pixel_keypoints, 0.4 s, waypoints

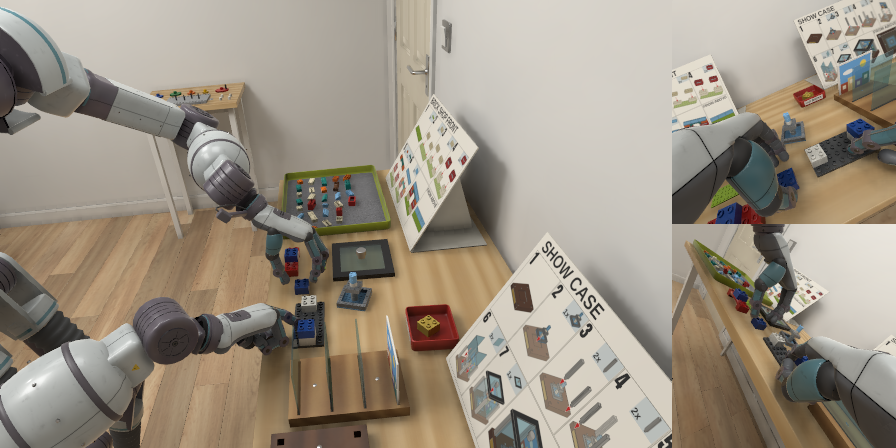R -121 257 927, 34 75 56, 72 -59 36, 0, tips 45 95 117, 40 136 150, 7 50 80. L -83 114 1069, 14 93 33, -99 14 4, 44, tips 21 -26 153, 30 -89 155, 6 -90 155. Camera 690, -8 -85 -52

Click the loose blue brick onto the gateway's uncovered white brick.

R414643512434710506441701507t500500500i500483505m500500500 L455513509455588509474584509t500490500i500510500m500511500
